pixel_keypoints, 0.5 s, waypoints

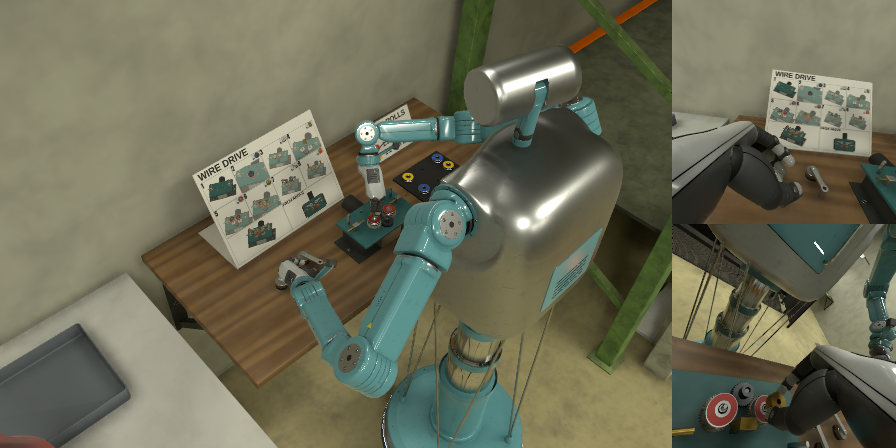R 111 -40 1855, 0 68 74, 12 73 -67, 11, tips 15 27 124, 15 62 126, 6 45 62. L -75 114 1674, 34 -3 94, 89 34 -32, 22, tips 15 -29 125, 24 -66 126, 6 -65 126. Base. Camera 1461, 0 -68 -73

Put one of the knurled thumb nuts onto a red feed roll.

R540438507537480504538487508t501511497i502488496m500500500 L450572500478571499462560501t500500500i500499500m500500500 B500500500
